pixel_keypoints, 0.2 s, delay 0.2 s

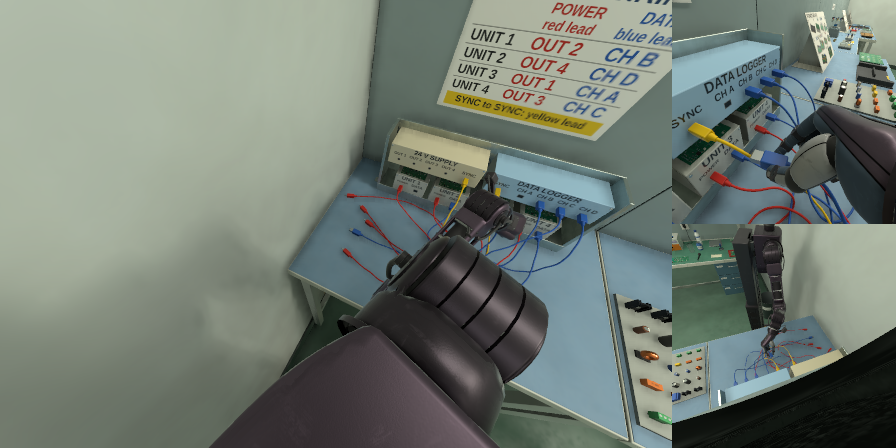R 429 -11 618, 20 1 98, 93 30 -20, 4, tips 13 27 104, 15 50 106, 5 38 53, -8 36 47, -18 35 43. Base. Head -45 55. Camera 1526, 0 -57 -82

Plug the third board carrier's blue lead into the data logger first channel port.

R709468524679474517686477518t502515495i502484494m500500500r500500500l500500500 B500500500 E500500
